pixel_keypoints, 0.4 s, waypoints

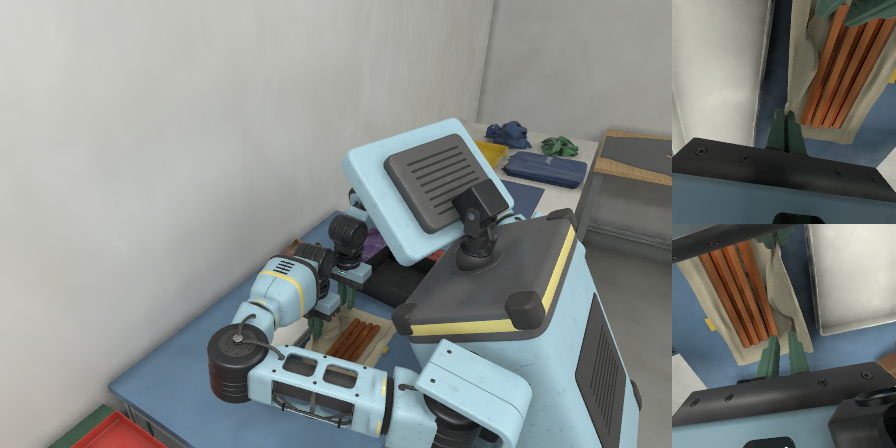R 28 200 1143, 0 87 49, -84 -27 48, 14. L -48 260 1077, 0 87 50, 84 27 -47, 2. Base. Camera 821, -1 -86 -50

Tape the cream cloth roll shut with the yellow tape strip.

R521562469526625470514618471 L478600500482661501476657498 B500500500
